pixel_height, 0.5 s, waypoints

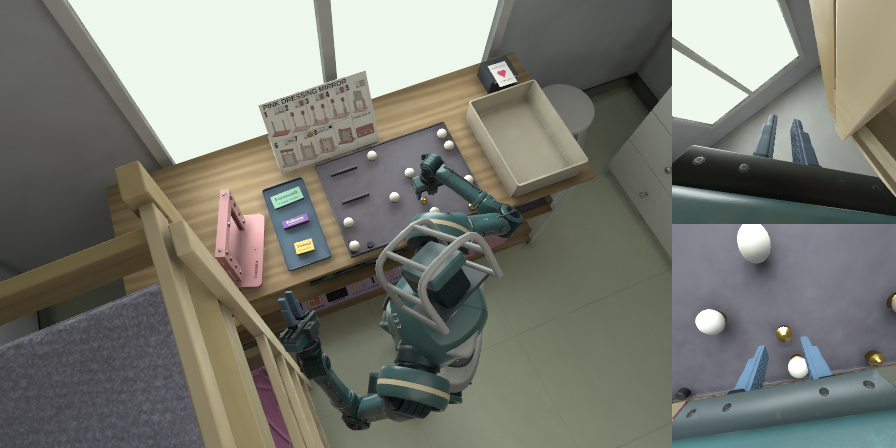R 231 1725 889, 0 100 0, 94 0 35, 46. L -195 1233 354, -30 -69 66, -42 -53 -74, 20. Base. Camera 1800, -5 91 41, 100 6 0

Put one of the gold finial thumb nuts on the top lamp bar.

R424198035500501500500 B500500500
